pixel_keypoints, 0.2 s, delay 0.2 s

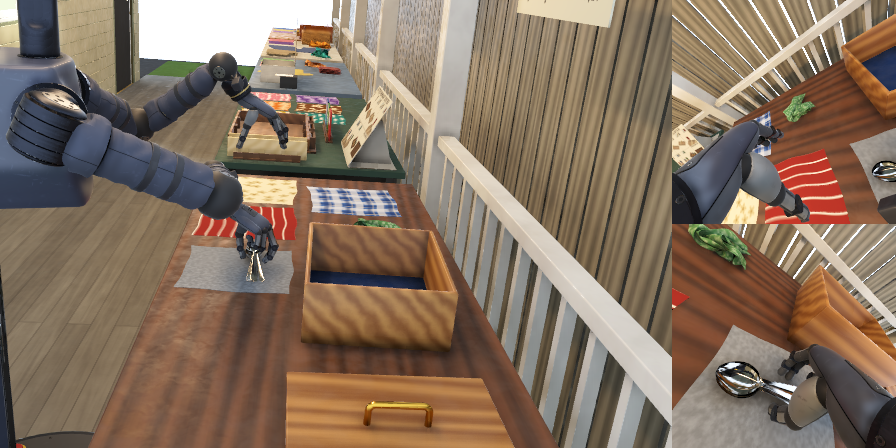R -200 77 1710, -8 94 33, 99 12 -11, 42, tips 15 18 124, 24 75 126, 6 75 125, -10 40 66, -21 40 59. L -195 -210 1828, -8 94 33, -95 3 -32, 96, tips 15 12 123, 21 -106 124, 4 -106 125, -13 -107 122, -28 -104 102. Base. Camera 686, 8 -94 -33

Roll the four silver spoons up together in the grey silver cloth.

R420482499407550496430552502t500500500i500500500m500500500l500500500 L427312500 B500500500
